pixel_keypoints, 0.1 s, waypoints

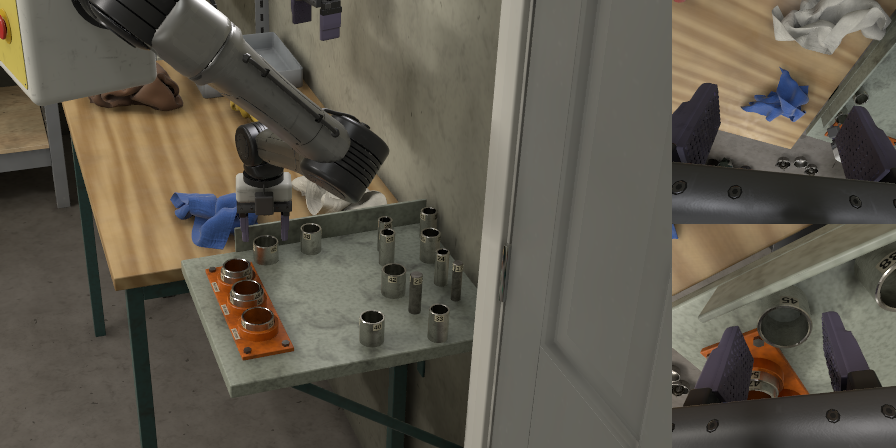R -125 11 1979, -1 86 50, 100 -3 7, 57. L -39 -377 2117, -1 87 50, 51 43 -74, 94. Camera 1057, 1 -87 -50

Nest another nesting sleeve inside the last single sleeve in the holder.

R428431505408521505451519504 L479124500494215500464188500
